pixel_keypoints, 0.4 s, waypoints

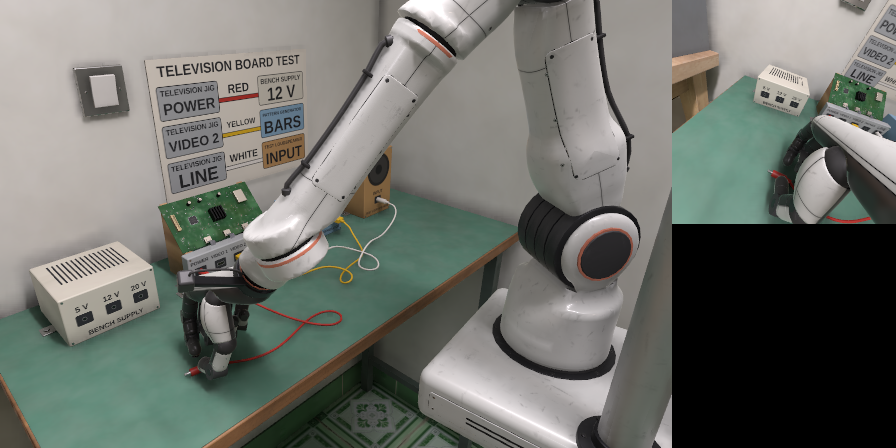R -207 215 728, -21 94 26, -57 -34 75, 9, tips 25 45 155, 25 89 156, 9 62 105, -14 57 94, -31 56 84. Base. Camera 508, 0 -91 -41

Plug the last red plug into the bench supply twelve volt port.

R377617510369727512363713507t500500499i500499500m500500500r500500500l501500500
